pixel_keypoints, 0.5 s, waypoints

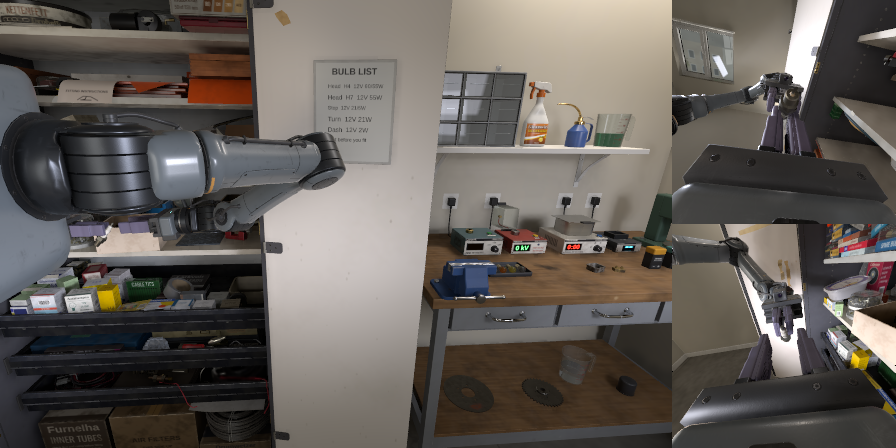R -525 2 848, -100 8 -5, -8 -30 95, 37. L -594 12 844, 100 -1 8, -8 -30 95, 10. Base. Camera 434, 1 -95 -30

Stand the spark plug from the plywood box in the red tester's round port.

R324497497 L215506499268504494264507506 B500500500
